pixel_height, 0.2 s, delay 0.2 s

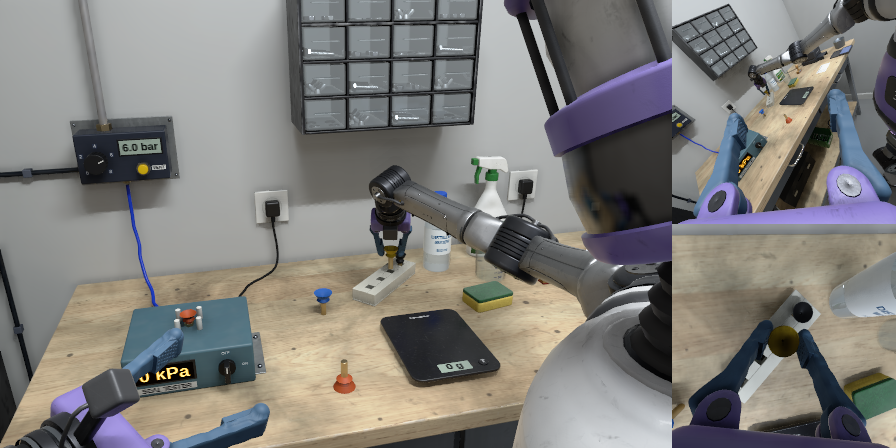R 123 519 1177, 7 88 46, 99 -1 -12, 29. L -117 302 398, 60 7 80, 75 28 -59, 100. Camera 608, -1 36 93, 100 2 0

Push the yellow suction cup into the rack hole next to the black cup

R390249087500500500492 L209381306
